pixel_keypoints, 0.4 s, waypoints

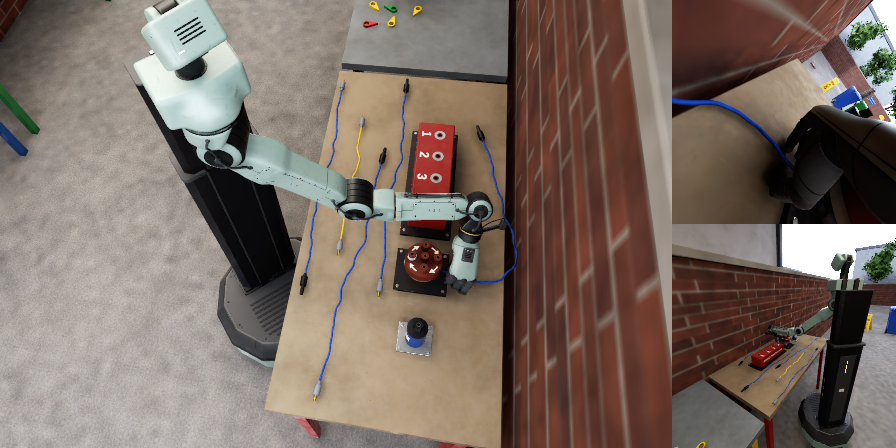R 367 167 1579, -15 45 88, -10 88 -47, 10, tips 22 36 129, 23 76 130, 8 53 89, -14 48 80. Base. Camera 2345, -6 -48 -88

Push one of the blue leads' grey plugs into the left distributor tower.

R633557500618575499618584501t500504500i501492500m500500499r500500500 B500500500
